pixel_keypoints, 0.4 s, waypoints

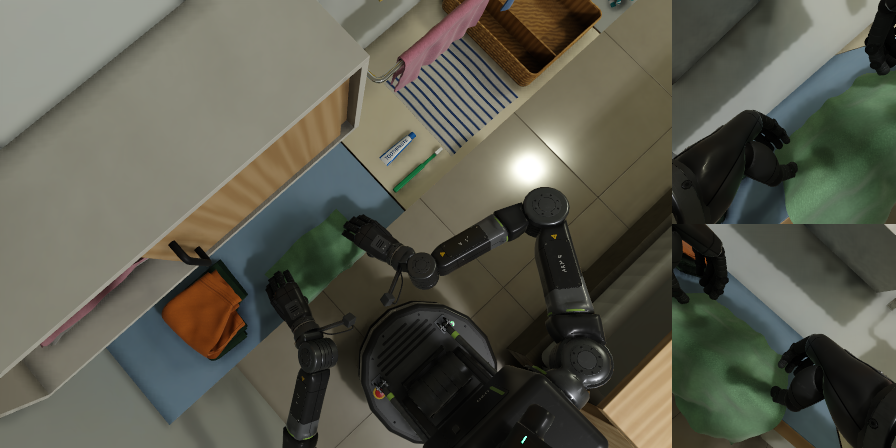R 48 36 1159, -35 -13 93, -74 -57 -36, 30, tips 15 24 124, 21 69 125, 4 69 125, -13 70 122, -28 71 109. L -120 153 1143, -22 -26 94, 46 82 33, 30, tips 15 -24 125, 21 -70 125, 4 -69 125, -13 -71 121, -27 -72 109. Base. Camera 1179, 0 -12 -99

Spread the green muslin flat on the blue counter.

R536531502525528503509510501t500495501i500499500m500500500r500500500l500500500 L460614506459599507448573504t500511500i500500500m500499500r500500500l500500500 B500500500
